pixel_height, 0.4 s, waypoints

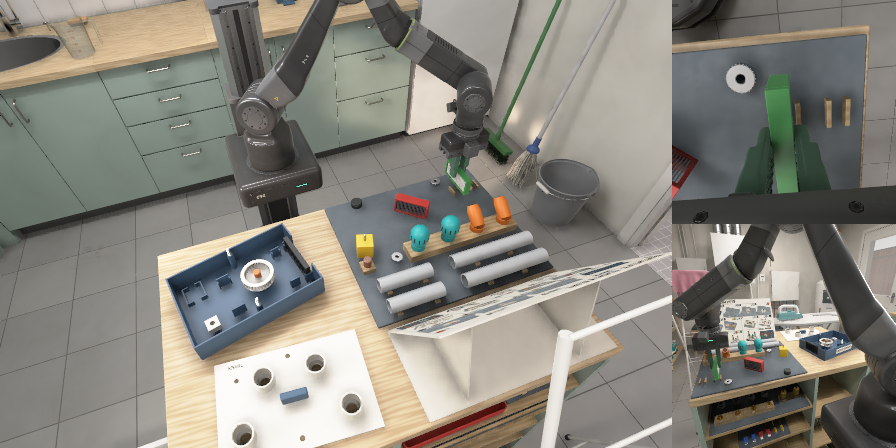R 289 720 820, 1 100 0, 95 0 32, 15. Base. Camera 800, -4 74 67, 100 5 0

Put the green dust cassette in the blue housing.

R436168124500496500485 B500500500
